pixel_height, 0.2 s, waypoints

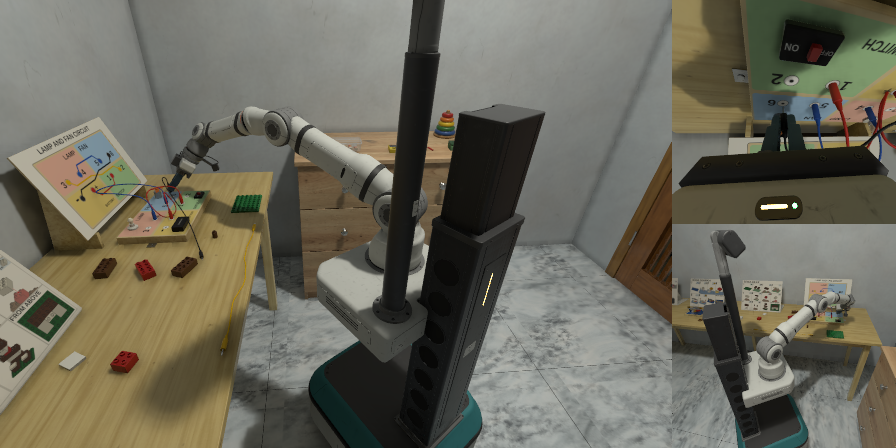R -586 502 1115, -60 77 -23, 35 0 -94, 9. Base. Camera 567, 0 51 86, 100 0 0

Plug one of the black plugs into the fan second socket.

R172187061500500500491 B500500500
